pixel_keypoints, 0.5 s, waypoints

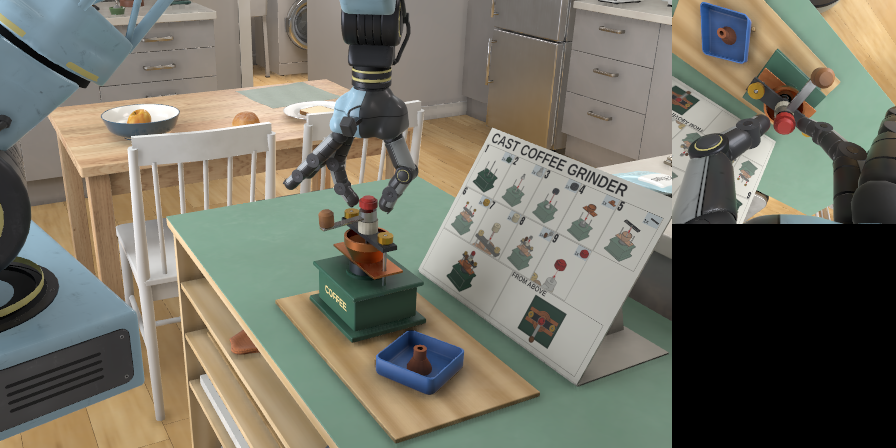R 52 -45 1221, 0 92 39, -90 -18 40, 35, tips 0 -31 176, 30 125 157, 0 28 178, -30 124 157. Camera 1445, 0 -92 -39

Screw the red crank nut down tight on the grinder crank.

R533348501544454518519460483t500504500i500499501m500495500r500500500
